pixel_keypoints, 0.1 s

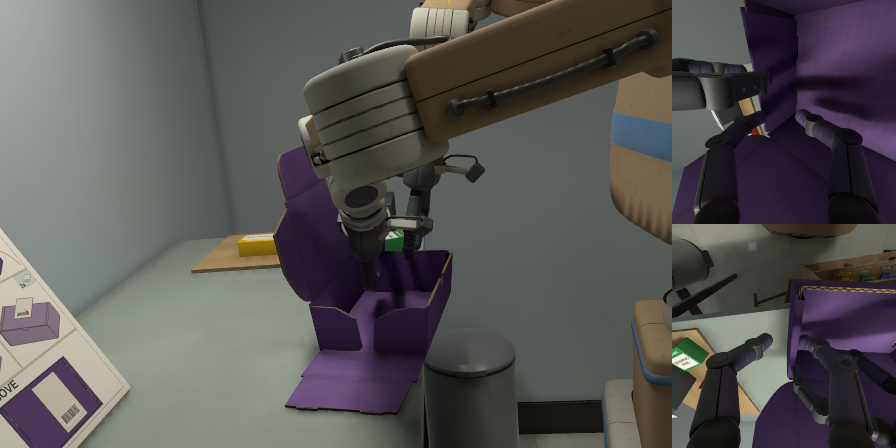R 117 32 962, -8 95 30, -30 26 -92, 30, tips 0 -21 146, 0 25 148. L 61 58 939, 17 49 85, -15 87 -47, 34, tips 0 22 146, 0 -29 147. Base. Camera 344, -11 -96 -24

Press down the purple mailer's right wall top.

R586416500578526492574535508t500500500i500489496 L531513502540595501543561496t500500500i500544481 B500500500
